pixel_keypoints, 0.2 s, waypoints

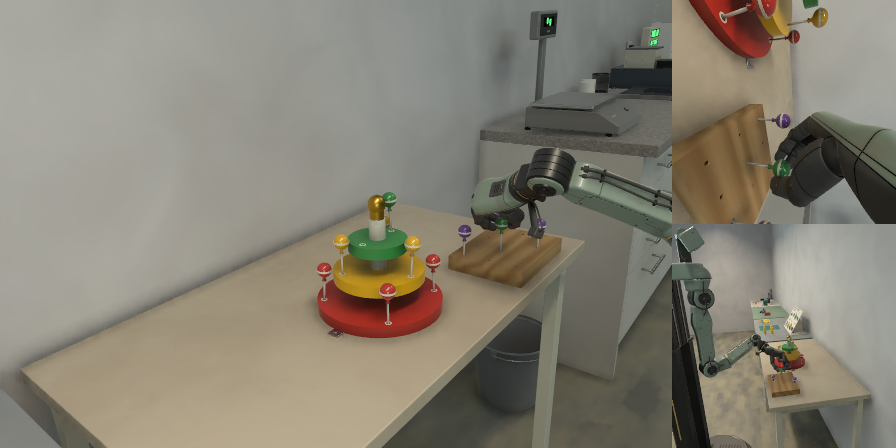R 366 -3 1223, 43 38 82, -85 -14 51, 21, tips 20 36 148, 31 76 150, 8 75 150, -13 49 75. Camera 547, -6 -94 -35

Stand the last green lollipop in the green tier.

R653443492670480495658478489t500509498i499496499m500495498r500500497
